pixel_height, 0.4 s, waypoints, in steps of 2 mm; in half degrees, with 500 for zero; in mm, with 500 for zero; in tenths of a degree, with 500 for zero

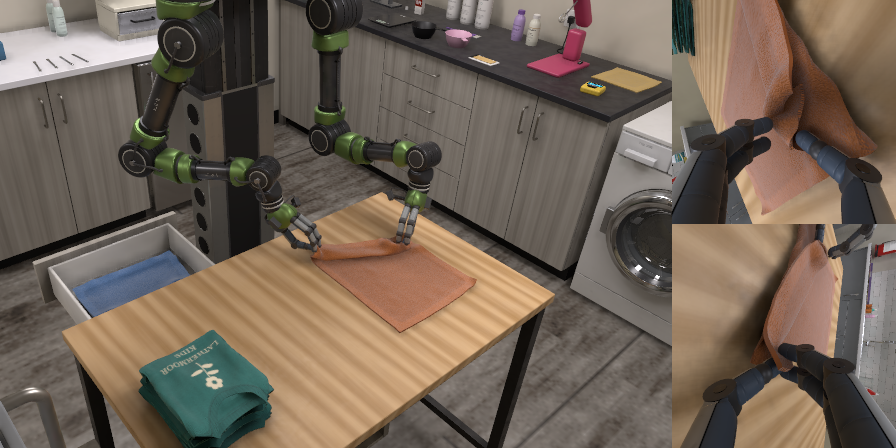R -10 983 1358, 77 56 -32, 50 -83 -25, 0, tips 0 -6 143, 12 3 146, -12 2 145. L 238 992 1416, -25 69 -68, 24 73 64, 24, tips 0 21 145, 12 -20 147, -12 -20 147. Base. Camera 1851, 3 56 83, 100 -5 0

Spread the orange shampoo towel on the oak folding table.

R313245434t500526483i500478487m500480488 L400239431494496502501t500501500i500500500m500500500 B500500500
